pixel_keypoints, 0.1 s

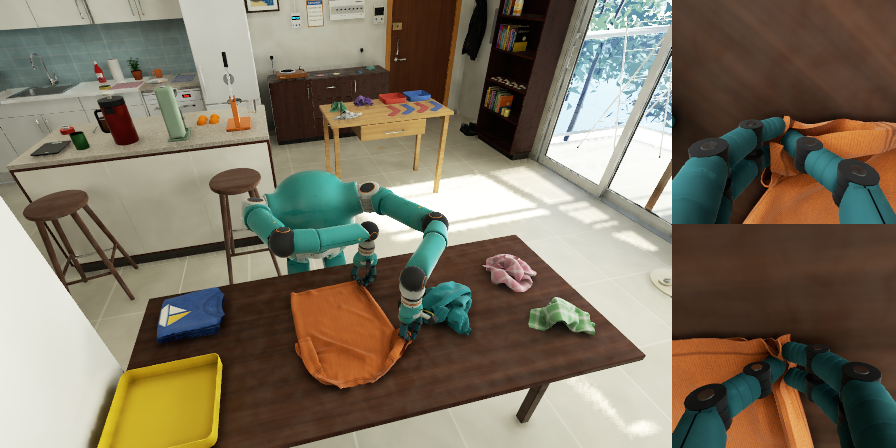R 102 220 1315, -4 83 55, 98 -7 19, 0, tips 0 -7 146, 12 6 146, -12 7 146. L 230 352 1083, 6 85 53, -67 42 -61, 0, tips 0 7 147, 12 -7 147, -12 -7 147. Base. Camera 959, -5 -82 -58

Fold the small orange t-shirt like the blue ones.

R528549501522585500529585502t500513494i500493497m500492497 L577624497572670492578661496t500485493i500511495m500512495 B500500500
